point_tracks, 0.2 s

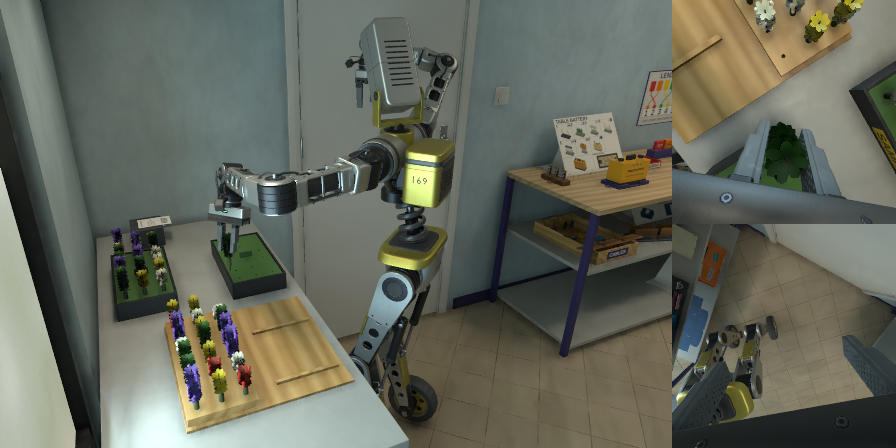R 115 -462 1902, 0 91 41, 45 -37 81, 110. L -308 66 1428, -10 98 17, -93 -15 33, 28. Base. Camera 839, 0 -91 -41
0: (366.2, 67.6, 1.853)
1: (358.3, 103.7, 1.849)
2: (372.1, 97.8, 1.955)
10: (228.9, 204.7, 1.407)
11: (219.0, 245.0, 1.436)
12: (233.7, 247.9, 1.420)
base: (0.000, 0.000, 0.000)

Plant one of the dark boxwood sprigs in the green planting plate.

0: (366.3, 67.6, 1.852)
1: (358.3, 103.7, 1.849)
2: (372.1, 97.8, 1.955)
10: (235.3, 199.7, 1.449)
11: (229.8, 239.8, 1.474)
12: (236.0, 240.9, 1.467)
